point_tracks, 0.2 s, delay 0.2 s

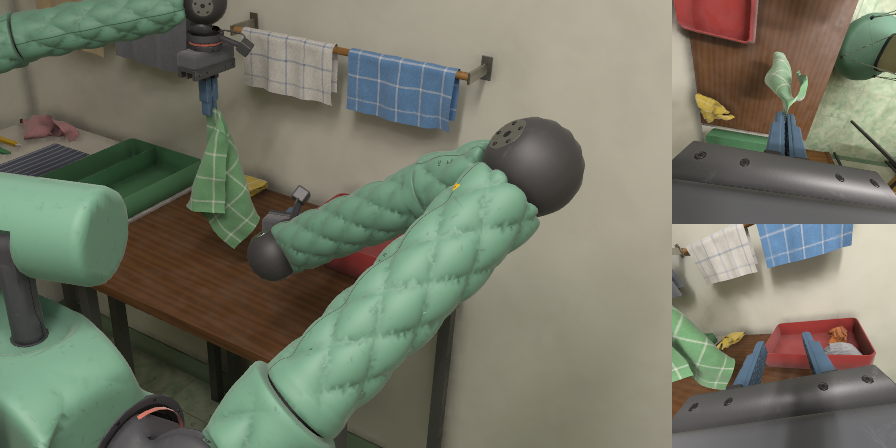R -44 -22 1452, 28 -35 90, 96 15 -24, 50. L -248 -227 1511, -2 87 49, -57 39 -73, 2. Camera 903, 2 -88 -48
0: (290.6, 234.2, 1.344)
1: (293.8, 208.6, 1.460)
2: (329.2, 213.9, 1.443)
10: (205.0, 47.0, 1.452)
11: (204.7, 108.9, 1.503)
12: (212.4, 105.7, 1.519)

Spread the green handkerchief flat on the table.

0: (290.5, 234.2, 1.345)
1: (293.8, 208.6, 1.460)
2: (329.2, 213.9, 1.444)
10: (204.9, 47.0, 1.452)
11: (204.5, 108.9, 1.502)
12: (212.6, 105.6, 1.519)
